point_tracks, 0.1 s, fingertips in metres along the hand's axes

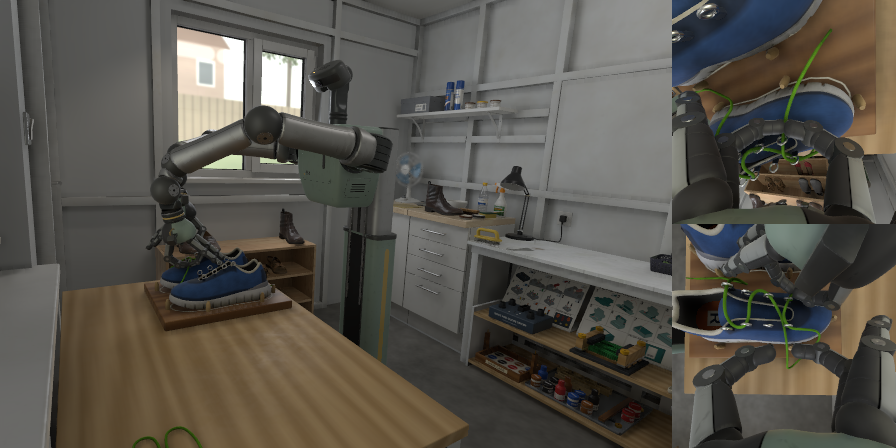R -460 63 1229, 27 93 -26, -80 6 -59, 16, tips 0 -18 129, 23 95 136, 0 16 130, -23 102 129. L -427 125 1163, 16 93 34, -98 18 -5, 0, tips 0 8 130, 23 -93 137, 0 -6 131, -23 -92 138. Base. Camera 1216, 5 -98 -17
0: (179.3, 207.8, 1.260)
1: (191.6, 243.0, 1.239)
2: (179.7, 244.1, 1.218)
3 thumb: (0.000, -0.018, 0.129)
4 index: (0.023, 0.095, 0.136)
5 middle: (0.000, 0.016, 0.130)
6 ring: (-0.023, 0.102, 0.129)
10: (176.7, 227.8, 1.123)
11: (185.2, 266.4, 1.163)
12: (192.0, 265.2, 1.164)
13 thumb: (0.000, 0.008, 0.130)
14 index: (0.023, -0.093, 0.137)
15 middle: (0.000, -0.006, 0.131)
16 ring: (-0.023, -0.092, 0.138)
base: (0.000, 0.000, 0.000)

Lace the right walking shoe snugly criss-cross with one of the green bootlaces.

0: (179.1, 208.4, 1.259)
1: (191.5, 243.7, 1.238)
2: (179.7, 244.8, 1.217)
4 index: (0.023, 0.099, 0.132)
10: (177.0, 225.7, 1.121)
11: (185.0, 264.4, 1.161)
12: (192.1, 263.1, 1.163)
13 thumb: (0.000, -0.002, 0.123)
14 index: (0.023, -0.090, 0.139)
15 middle: (0.000, 0.010, 0.121)
16 ring: (-0.023, -0.088, 0.140)
